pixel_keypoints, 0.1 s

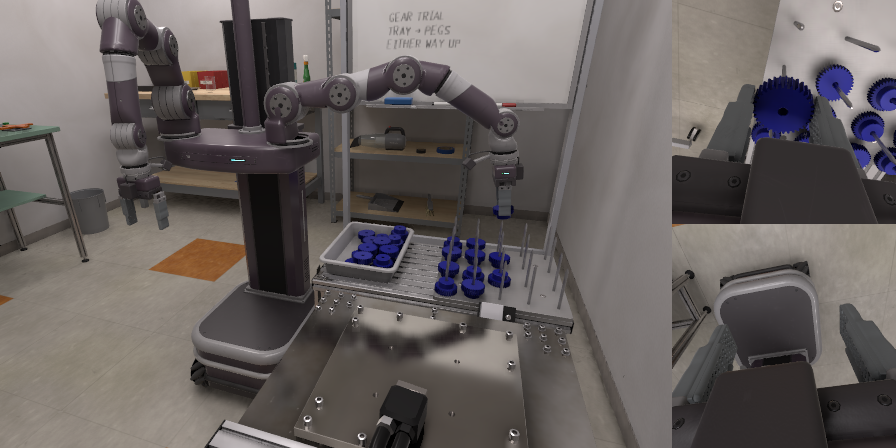R -496 -6 1054, 2 92 39, -94 -11 31, 94. L 449 -46 1076, 15 92 37, -26 40 -88, 50. Base. Camera 524, -2 -92 -39

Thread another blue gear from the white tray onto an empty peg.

R302429500 L665417506666486509663474502 B500500500
